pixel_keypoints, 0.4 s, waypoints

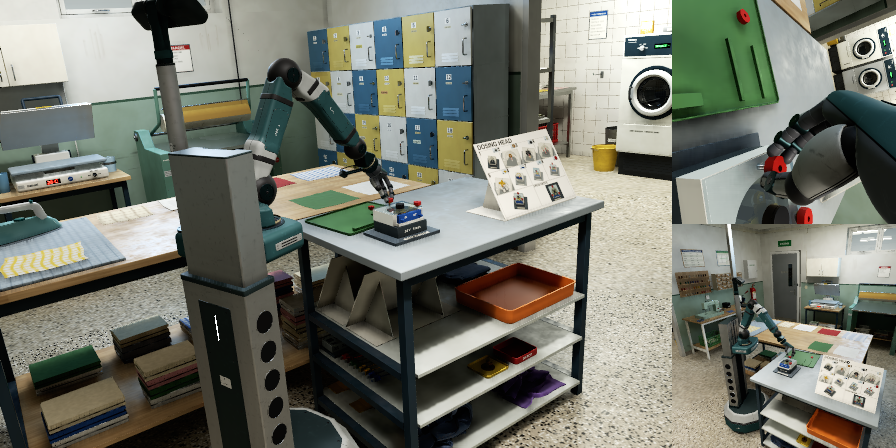R 183 -92 1963, 42 90 10, 39 -29 87, 16, tips 15 29 124, 24 59 125, 6 63 125. Base. Camera 624, -8 -95 -29

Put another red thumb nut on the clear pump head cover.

R536414501549461503551459497t501507499i500497499m500495498 B500500500
